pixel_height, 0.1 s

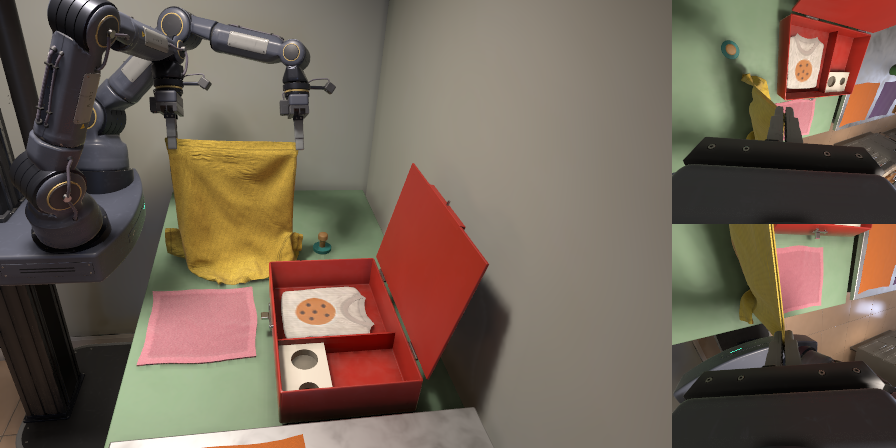R -367 460 1111, 10 90 -42, 13 -43 -89, 3. L -60 459 1162, 11 91 -41, 13 -42 -90, 2. Base. Camera 815, 4 51 86, 100 -7 0

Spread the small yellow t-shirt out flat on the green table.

R174149331501500500502 L297150332499500501501 B500500500
